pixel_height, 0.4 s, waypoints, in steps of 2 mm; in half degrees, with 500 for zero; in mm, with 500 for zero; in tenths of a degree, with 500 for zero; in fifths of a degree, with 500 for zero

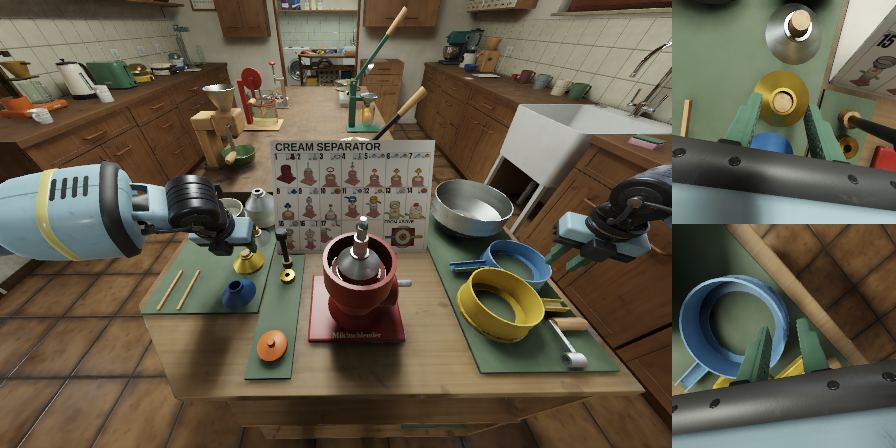R 502 396 315, 10 98 15, 86 -1 -50, 28. L -229 408 367, -1 92 38, 100 1 2, 46. Base. Head 0 42. Camera 1287, 0 67 74, 100 0 0

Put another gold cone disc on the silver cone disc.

R560261445 L243254427500500499500 B500500500
